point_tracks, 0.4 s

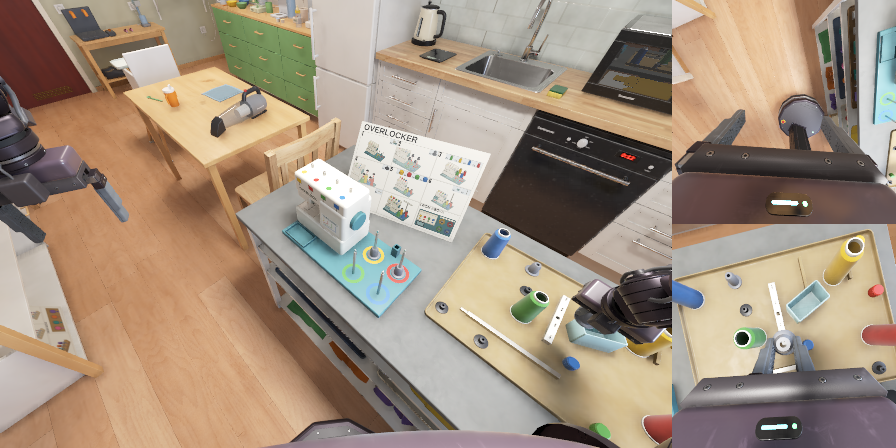R 547 199 578, 33 41 85, 61 59 -53, 25. L -421 -1 444, 0 69 72, 92 -28 26, 110. Base. Head -6 48. Camera 729, 0 -66 -75
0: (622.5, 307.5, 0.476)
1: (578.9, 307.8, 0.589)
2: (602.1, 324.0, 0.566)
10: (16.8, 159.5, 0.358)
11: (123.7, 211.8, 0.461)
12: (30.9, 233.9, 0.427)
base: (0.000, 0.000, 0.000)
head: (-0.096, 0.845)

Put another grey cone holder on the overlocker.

0: (563.1, 290.0, 0.493)
1: (532.5, 295.4, 0.604)
2: (542.3, 301.1, 0.595)
10: (16.6, 159.5, 0.358)
11: (123.6, 211.7, 0.462)
12: (30.9, 233.9, 0.427)
